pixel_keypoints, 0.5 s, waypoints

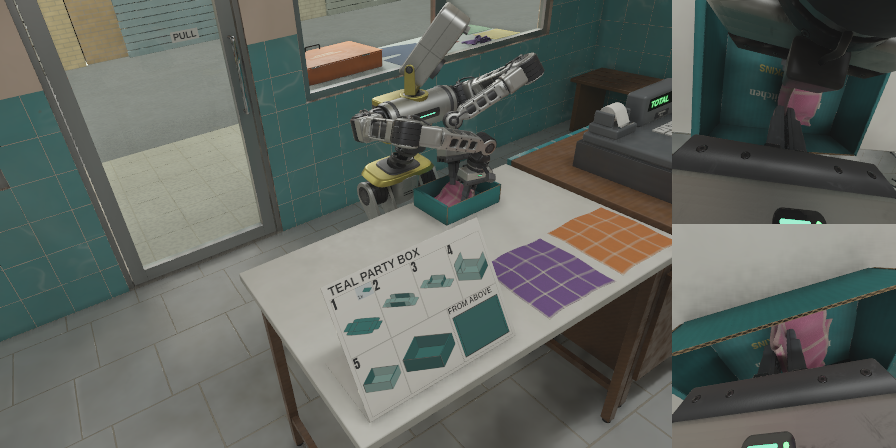R 446 -85 1656, -12 82 56, -86 20 -47, 9. L 414 -150 1693, 9 96 25, -86 20 -46, 2. Base. Camera 1732, -10 -84 -54

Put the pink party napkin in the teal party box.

R640414501634458503625461499 L616385503616436505619436502 B500500500
